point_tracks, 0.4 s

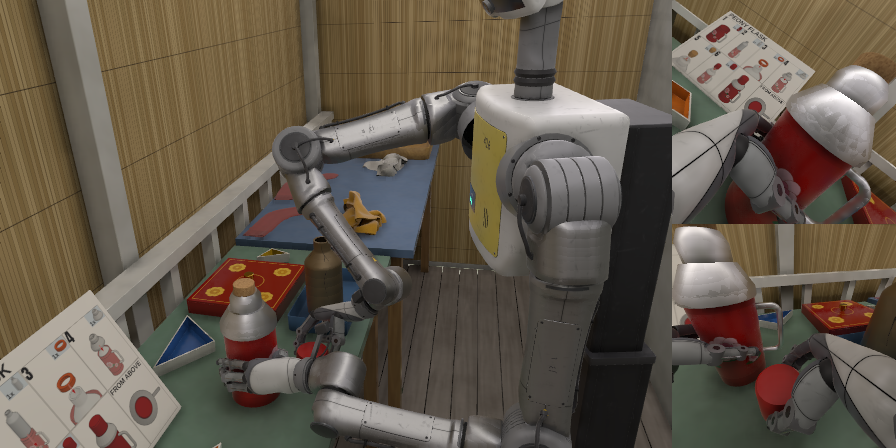R -49 286 1179, -37 93 -7, -73 -24 64, 62, tips 12 10 134, 26 88 135, 7 89 135, -11 44 65. L -174 274 1119, -42 -3 91, 90 -17 41, 102, tips 9 10 132, 22 -113 134, 6 -104 136, -12 -104 131. Base. Camera 773, -4 -92 -39
0: (332.8, 303.2, 1.187)
1: (326.2, 362.9, 1.152)
2: (299.4, 347.8, 1.205)
3: (0.012, 0.010, 0.134)
4: (0.026, 0.088, 0.135)
5: (0.007, 0.089, 0.135)
6: (-0.011, 0.044, 0.065)
10: (268.4, 372.1, 1.010)
11: (278.5, 348.1, 1.144)
12: (221.4, 364.3, 1.095)
13: (0.009, 0.010, 0.132)
14: (0.022, -0.113, 0.134)
15: (0.006, -0.104, 0.136)
16: (-0.012, -0.104, 0.131)
base: (0.000, 0.000, 0.000)

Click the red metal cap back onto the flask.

0: (329.6, 268.6, 1.152)
1: (320.1, 327.9, 1.122)
2: (297.5, 316.3, 1.166)
3: (0.014, 0.047, 0.127)
4: (0.024, 0.069, 0.133)
5: (0.007, 0.070, 0.131)
6: (-0.011, 0.046, 0.061)
10: (268.4, 372.1, 1.010)
11: (275.1, 349.0, 1.141)
12: (225.2, 363.3, 1.098)
13: (0.022, -0.031, 0.134)
14: (0.020, -0.095, 0.138)
15: (0.007, -0.095, 0.135)
16: (-0.012, -0.100, 0.132)
